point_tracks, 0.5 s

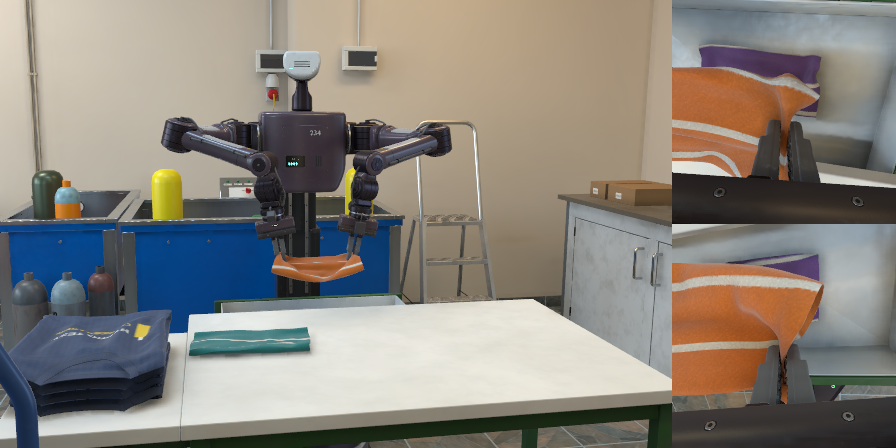R -160 103 2082, 17 97 18, -97 19 -11, 5. L 47 98 2117, -18 98 13, 97 16 17, 7. Base. Camera 1349, 0 -99 -16
0: (272.8, 218.5, 2.060)
1: (284.6, 257.4, 2.083)
2: (276.4, 259.1, 2.080)
10: (358.1, 216.5, 2.102)
11: (355.0, 256.5, 2.120)
12: (346.4, 255.2, 2.115)
base: (0.000, 0.000, 0.000)

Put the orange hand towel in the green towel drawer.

0: (273.1, 223.3, 2.064)
1: (285.1, 262.0, 2.087)
2: (276.4, 263.8, 2.084)
10: (358.2, 221.3, 2.106)
11: (355.1, 261.1, 2.124)
12: (346.4, 259.8, 2.119)
